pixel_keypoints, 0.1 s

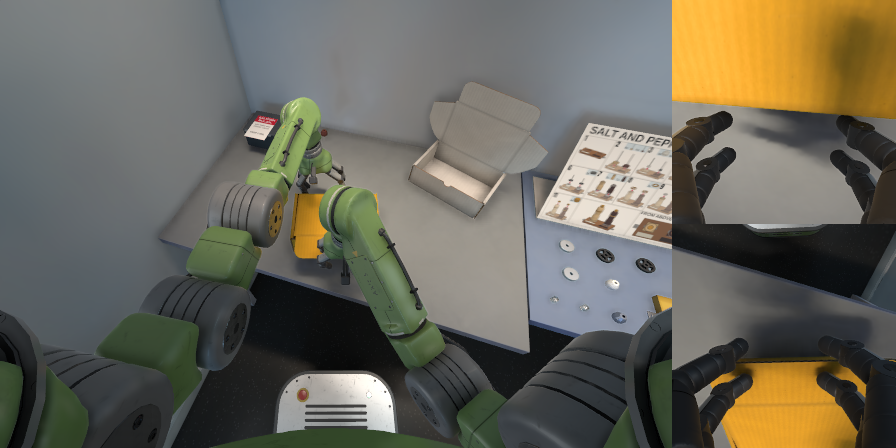R 21 82 683, 0 40 91, -100 -1 1, 60, tips 18 -38 146, 18 38 147, -18 38 147, -18 -38 146. L -37 -110 862, 18 53 83, -98 9 15, 90, tips 18 53 147, 18 -53 147, -18 -53 147, -18 53 147. Base. Head 0 57. Camera 722, 0 -54 -84

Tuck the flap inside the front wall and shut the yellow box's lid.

R509523500525549500489549500t500500500i500501500m500499499r500500500 L477402499468447500506442499t500499500i500501500m500500500r500500500 B500500500
